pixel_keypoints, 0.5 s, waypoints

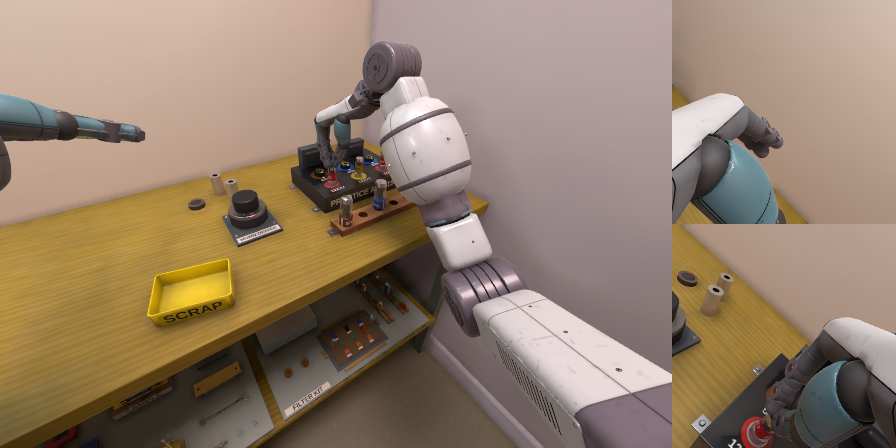R -7 -162 693, -4 76 65, -74 -46 49, 0, tips 22 52 152, 34 64 155, 9 63 154. L -331 -125 353, 17 -30 94, 98 16 -13, 119, tips 21 13 152, 30 -130 154, 6 -130 154. Base. Head -14 38. Camera 416, 0 -79 -61

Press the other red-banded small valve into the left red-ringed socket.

R497340517499412514493408514t501502499i499496498m499498499 L122348510292365507201347507 B500500500
